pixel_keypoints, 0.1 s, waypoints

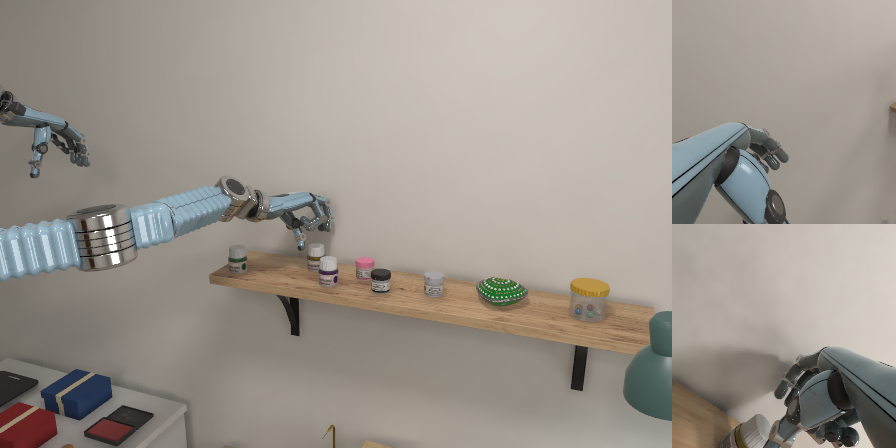R -54 23 1356, 38 85 37, 62 -53 58, 59, tips 16 51 128, 26 127 127, 7 127 127, -9 63 72, -20 60 63. L -601 -127 1333, 1 96 28, -39 26 -88, 108, tips 16 -23 126, 25 -155 127, 6 -155 127, -11 -156 122, -28 -156 103. Camera 1824, -1 -96 -28

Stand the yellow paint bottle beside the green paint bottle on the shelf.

R456467512467550513488523510t500502500i500498500m500498500r500500500l500500500 L218328500
